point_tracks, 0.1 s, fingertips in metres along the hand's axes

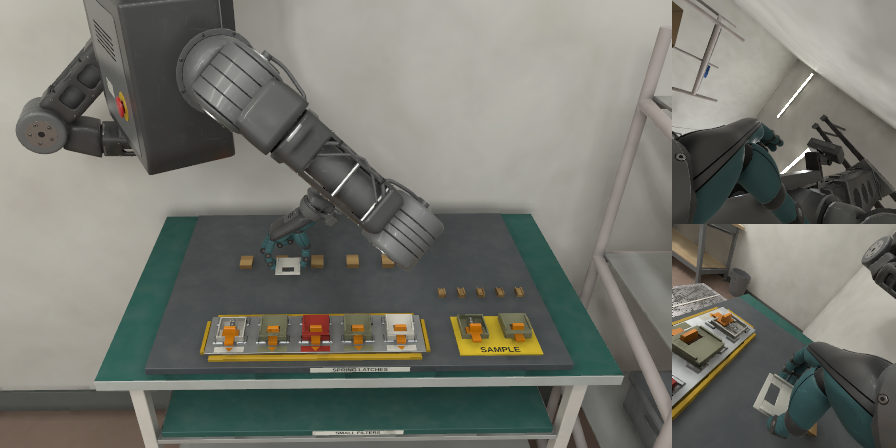R -110 89 1311, 0 84 54, -100 1 -1, 51, tips 15 14 124, 24 80 125, 6 80 125, -10 42 57. L -241 -334 1179, -24 -55 -80, -97 13 21, 96, tips 15 12 123, 21 -106 124, 4 -106 125, -13 -107 122. Base. Camera 873, 0 -84 -54
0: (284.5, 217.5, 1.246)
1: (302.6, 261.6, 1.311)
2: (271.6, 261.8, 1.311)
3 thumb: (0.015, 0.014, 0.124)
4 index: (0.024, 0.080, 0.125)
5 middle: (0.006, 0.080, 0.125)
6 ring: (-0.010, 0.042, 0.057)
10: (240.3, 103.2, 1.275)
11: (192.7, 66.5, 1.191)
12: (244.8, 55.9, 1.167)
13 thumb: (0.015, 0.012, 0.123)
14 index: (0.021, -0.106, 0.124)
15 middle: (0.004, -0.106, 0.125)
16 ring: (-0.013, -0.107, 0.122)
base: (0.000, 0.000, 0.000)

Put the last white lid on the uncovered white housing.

0: (264.1, 232.1, 1.197)
1: (280.2, 277.3, 1.262)
2: (254.9, 277.4, 1.262)
3 thumb: (0.017, 0.032, 0.121)
4 index: (0.023, 0.070, 0.124)
5 middle: (0.006, 0.071, 0.123)
6 ring: (-0.010, 0.043, 0.056)
10: (240.4, 103.1, 1.275)
11: (192.7, 66.4, 1.191)
12: (244.8, 55.8, 1.167)
